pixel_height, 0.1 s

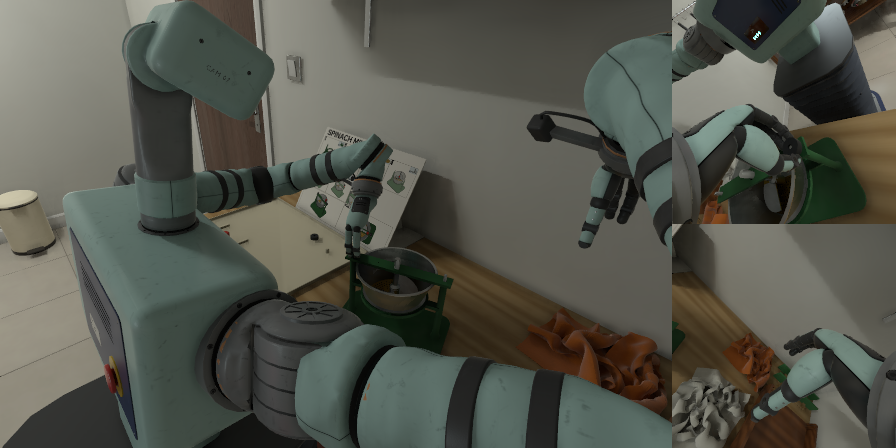R 324 233 405, 0 100 0, 75 0 66, 81, tips 13 -10 103, 18 89 104, 3 89 105. L 41 453 687, 0 100 -1, 23 1 97, 18, tips 13 -22 104, 18 -54 105, 3 -51 105. Base. Camera 629, 0 50 87, 100 0 0

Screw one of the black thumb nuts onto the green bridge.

R600224397 L353248176501501500485t502491498i499508498m501504499 B500500500
